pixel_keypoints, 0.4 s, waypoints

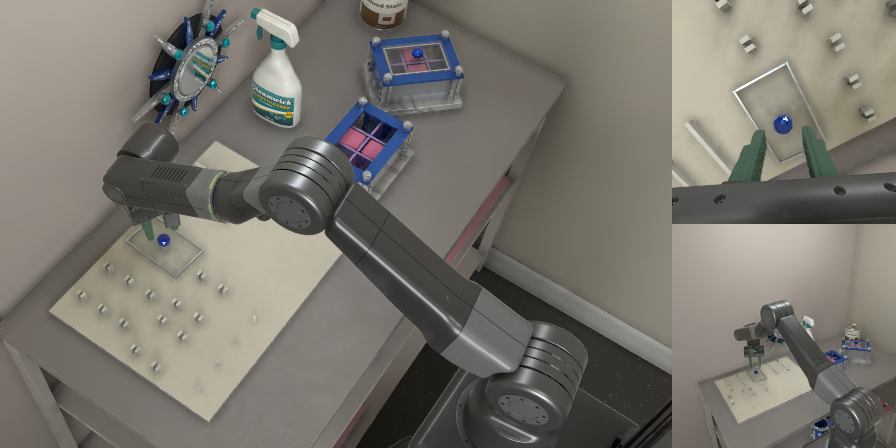R -317 7 1613, -8 55 83, -86 39 -34, 37. Base. Camera 1445, 8 -55 -83

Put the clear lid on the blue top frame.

R323465521342511520314529520
